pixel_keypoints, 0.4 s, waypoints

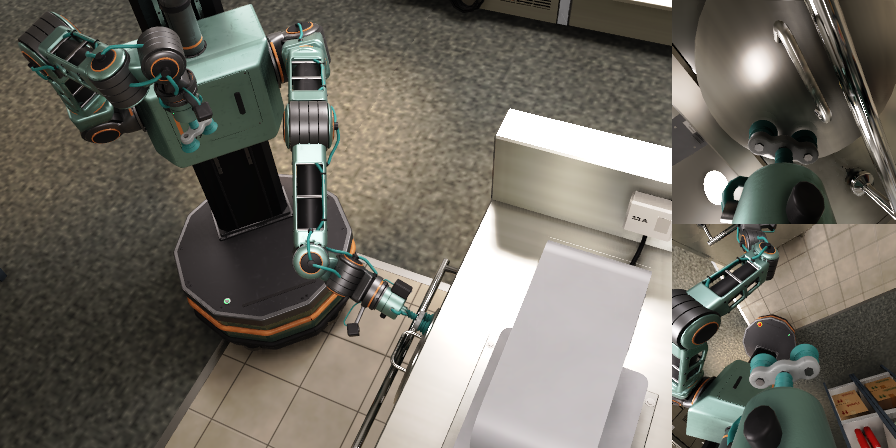R -241 -154 1343, 18 58 79, -59 71 -39, 40. L 180 198 1488, 86 50 -13, 25 -18 95, 0. Camera 2141, -13 -59 -80

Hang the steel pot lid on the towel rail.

R341296500 L540605504591652510590658510
